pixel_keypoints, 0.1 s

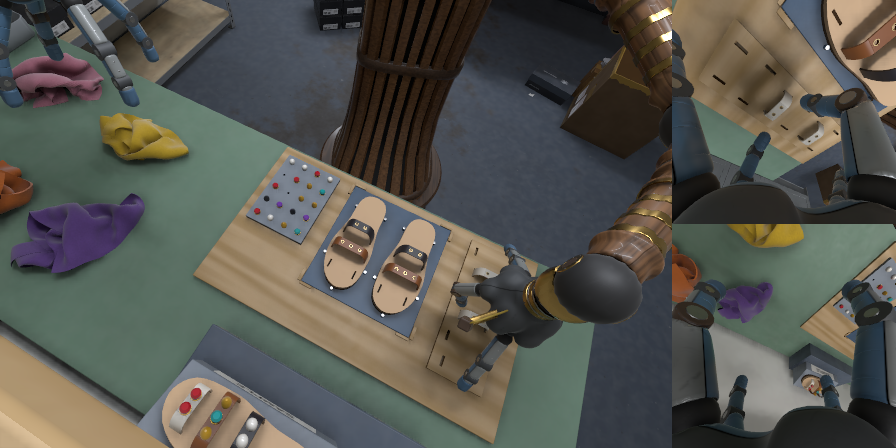R -402 -248 520, -8 65 75, 81 49 -33, 195, tips 0 -110 179, 109 0 179, 0 109 179, -109 0 179. L 300 178 645, -4 36 93, -88 -45 14, 70, tips 0 45 179, 145 0 158, 0 -45 179, -146 0 158. Camera 743, 6 -42 -91

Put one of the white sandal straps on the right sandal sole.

R210142500t500500500m500500500 L683626516628619514673653512t500500500i500500500m500500500r500500500
